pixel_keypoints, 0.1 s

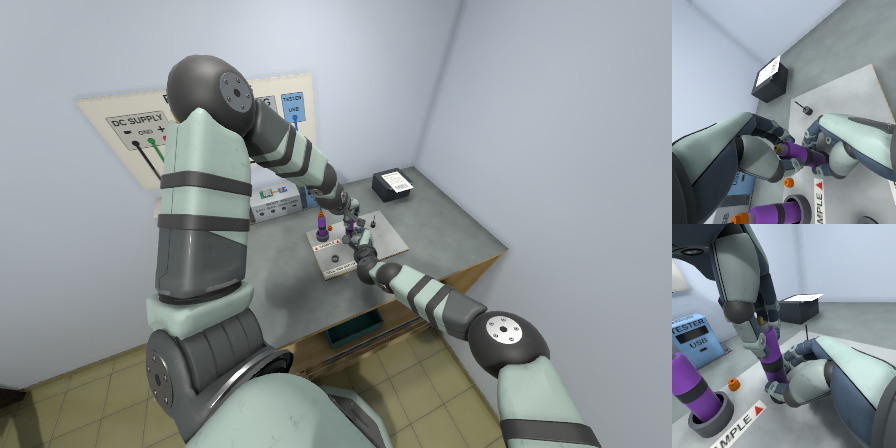R 45 34 741, -60 -12 79, 72 -52 47, 17, tips 13 25 104, 20 54 105, 5 55 105, -8 36 47. L 43 -5 700, 0 68 73, -48 64 -60, 19, tips 13 -24 104, 20 -55 105, 5 -55 105, -9 -34 55. Base. Head 39 47. Camera 612, 0 -68 -74

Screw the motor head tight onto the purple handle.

R539525503510518507514512498t502528488i498484494m499488496r500500500 L516451500510498511516494490t501489496i499505498m500505498r500500498 B500500500 E499500
